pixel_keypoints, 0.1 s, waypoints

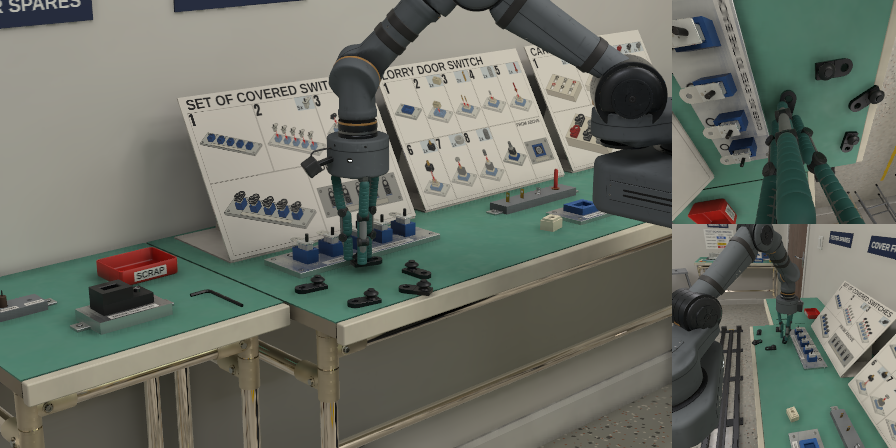R 38 48 1849, 2 96 28, 96 6 -27, 21. Base. Camera 601, -2 -96 -28

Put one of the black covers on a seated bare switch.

R515402501510508498523507504 B500500500
